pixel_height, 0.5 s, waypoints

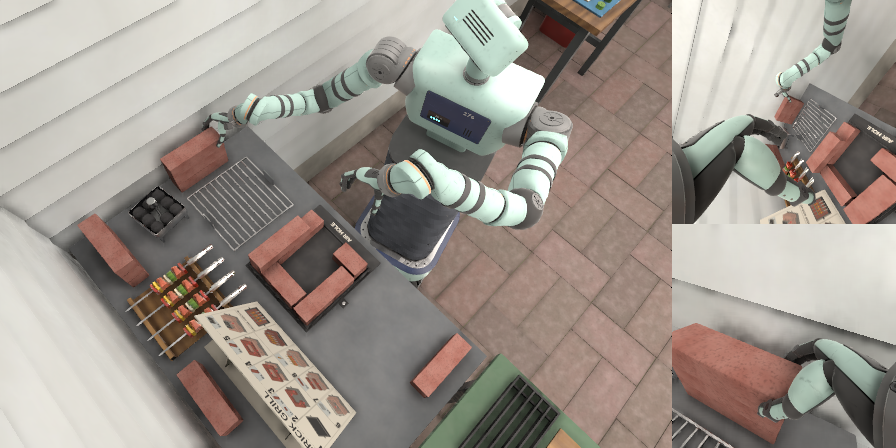R -327 1171 836, -41 83 -39, -69 0 73, 51, tips 13 7 105, 20 71 105, 5 71 105. L 104 864 467, -19 96 -21, 71 -2 -71, 72, tips 13 3 105, 20 -81 105, 6 -82 105. Base. Camera 1295, 5 91 42, 100 -6 0

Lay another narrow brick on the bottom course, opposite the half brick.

R219131125500500500485t503538490i498479497m499480495 L359197431500500500499t500500500i500500500m500500500 B500500500
